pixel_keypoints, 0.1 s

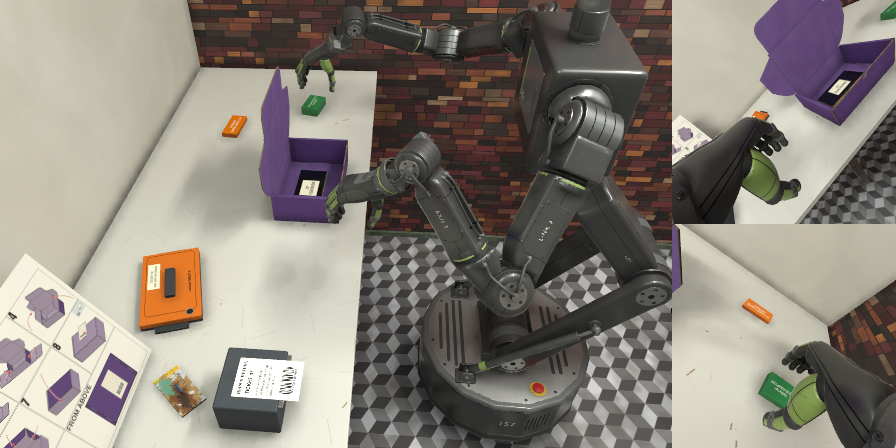R -56 -407 1625, 2 74 67, -96 -18 22, 76, tips 15 1 125, 21 92 125, 4 92 125, -12 93 122, -28 94 107. L 41 -16 1133, -6 70 71, 91 33 -25, 52, tips 15 -13 124, 21 -80 125, 4 -80 125, -13 -80 122, -27 -83 109. Base. Camera 1711, -2 -73 -68

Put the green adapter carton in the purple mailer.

R476229519494289518461282519t500500500i500500499m500500500r500500500l500501500 L524420500536497499502478501t500500500i500500500m500500500r500500500l500501500 B500500500
